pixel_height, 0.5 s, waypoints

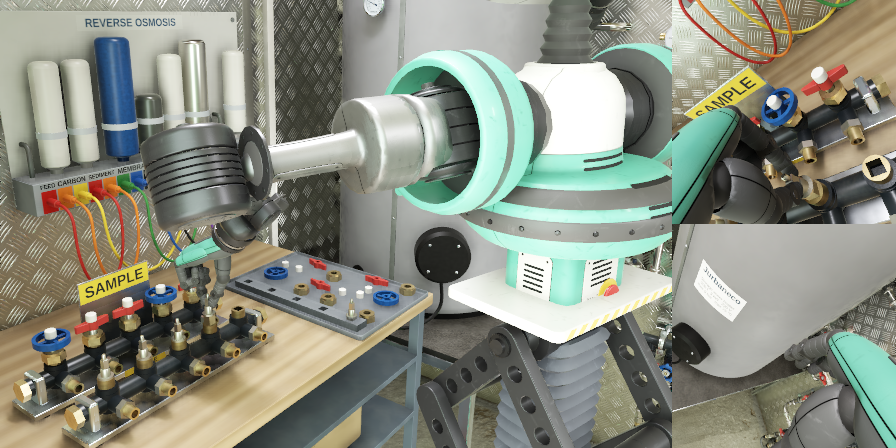R 449 111 1272, 0 100 -1, -13 1 99, 96, tips 15 -12 123, 21 106 124, 4 106 125, -13 107 122, -28 104 102. L -217 471 974, -5 100 1, 89 5 -44, 0, tips 17 -36 124, 19 -54 126, 6 -45 63, -10 -43 56, -22 -42 51. Base. Camera 597, 0 32 95, 100 -1 0

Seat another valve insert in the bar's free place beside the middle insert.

R561071486 L206302118500500500500t504486495i501514494m500500500r500500500l500500500 B500500500
